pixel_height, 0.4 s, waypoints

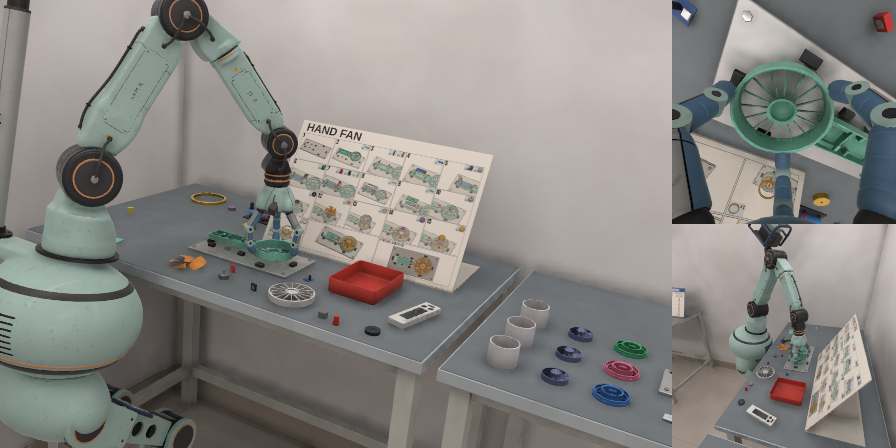R -94 599 1668, 1 100 0, -87 1 50, 95, tips 0 -58 147, 48 25 147, -48 26 147. Base. Camera 646, 3 30 95, 100 -9 0

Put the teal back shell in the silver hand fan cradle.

R272248036500500500485t500510500i488493499m512492499 B500500500
